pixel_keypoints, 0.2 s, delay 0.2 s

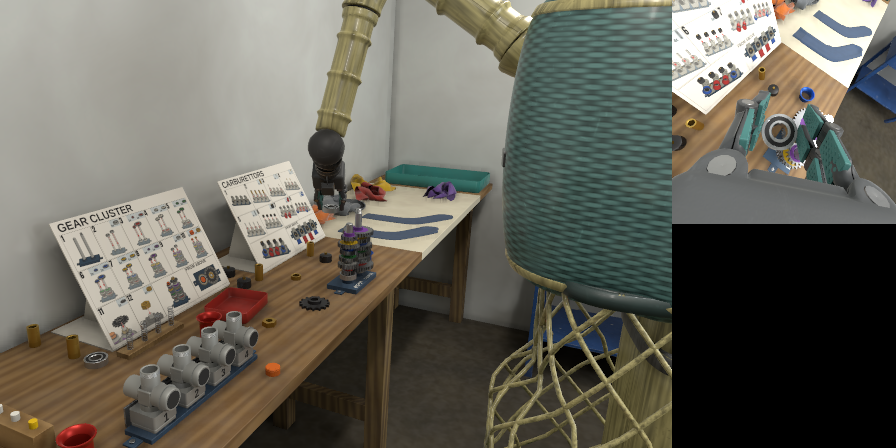R -13 -67 1507, 4 50 87, 100 3 -7, 46. Base. Camera 601, 2 -96 -28

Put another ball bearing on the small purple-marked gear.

R493423500486460500506462499 B500500500
